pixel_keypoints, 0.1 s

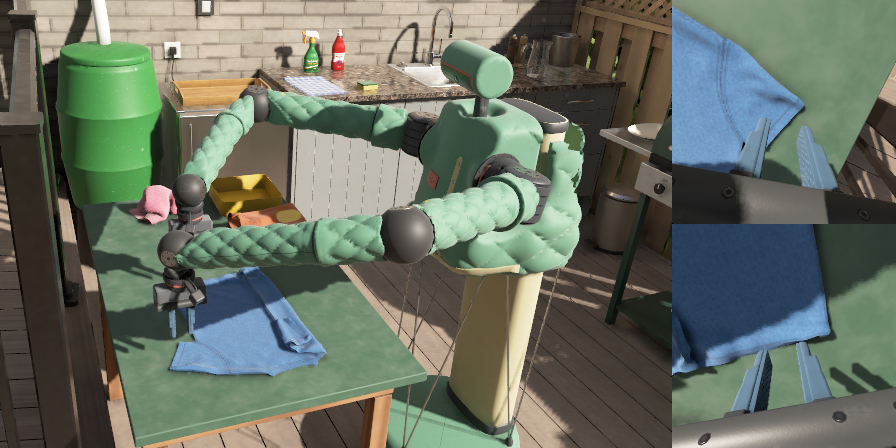R -401 97 1937, -6 90 44, -91 13 -39, 27. L -357 244 1609, -6 90 44, -91 13 -39, 29. Base. Camera 1856, 7 -90 -44

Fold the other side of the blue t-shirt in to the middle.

R343498495355553496336557494 L344589500
